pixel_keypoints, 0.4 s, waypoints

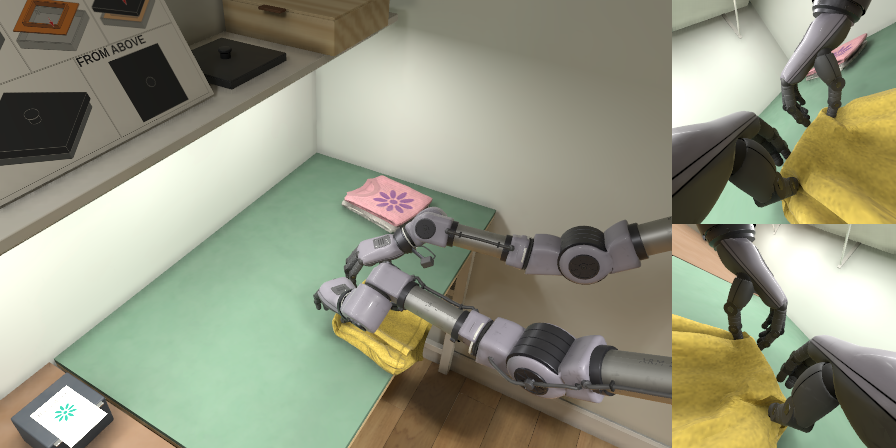R 66 144 1282, -26 78 57, -96 -16 -22, 29, tips 15 25 125, 22 69 125, 5 69 125, -13 69 121, -33 70 110. L 11 197 1213, -11 62 78, 37 75 -54, 24, tips 15 -28 124, 22 -66 125, 5 -66 125, -13 -66 122, -32 -67 109. Base. Camera 938, 1 -79 -61

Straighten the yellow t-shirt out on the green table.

R536519506529579505506572502t500496500i500504500m500504500r500504500l499504500 L501579497499632500490602502t500504500i500494500m500496500r500494500l499494500 B500500500
